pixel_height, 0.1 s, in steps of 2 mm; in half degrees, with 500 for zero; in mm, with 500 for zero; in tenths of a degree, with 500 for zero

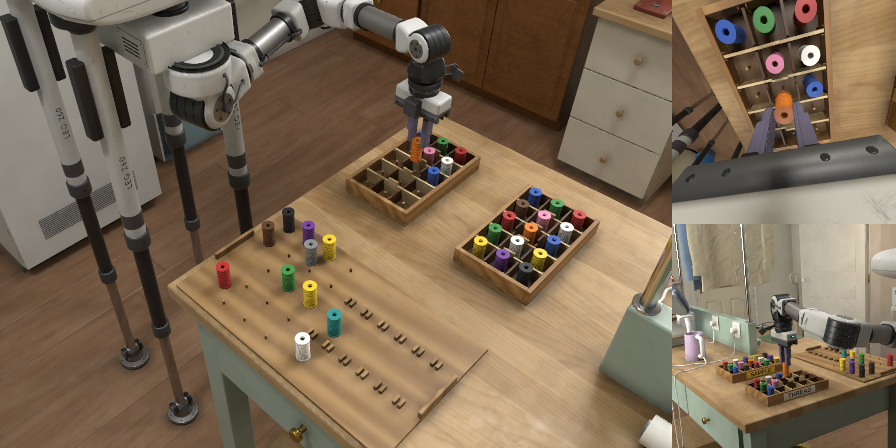R 185 854 1180, 0 100 0, 73 0 -69, 24. Base. Camera 1874, 1 69 73, 100 -1 0

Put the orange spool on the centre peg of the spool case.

R417142503500500500477 B500500500
